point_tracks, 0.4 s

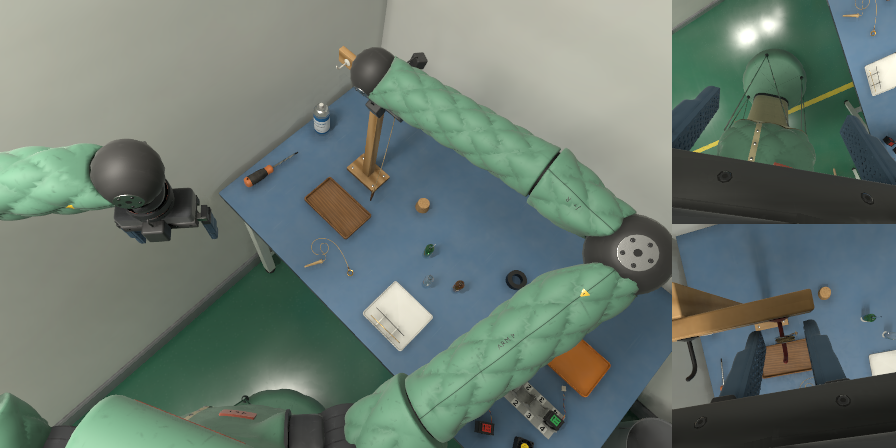R 131 -254 1042, 30 8 95, 69 67 -27, 36. L -268 16 794, -1 39 92, 100 -6 4, 110. Camera 1338, 1 -38 -92
0: (383.4, 89.4, 0.928)
1: (385.1, 100.7, 1.050)
2: (403.4, 115.8, 1.034)
10: (151.7, 202.0, 0.683)
11: (215.2, 230.0, 0.796)
12: (137.3, 234.8, 0.791)

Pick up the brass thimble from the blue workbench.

0: (374.4, 96.1, 0.917)
1: (380.2, 108.9, 1.036)
2: (393.3, 119.8, 1.025)
10: (151.8, 202.0, 0.683)
11: (215.2, 230.0, 0.796)
12: (137.4, 234.8, 0.791)
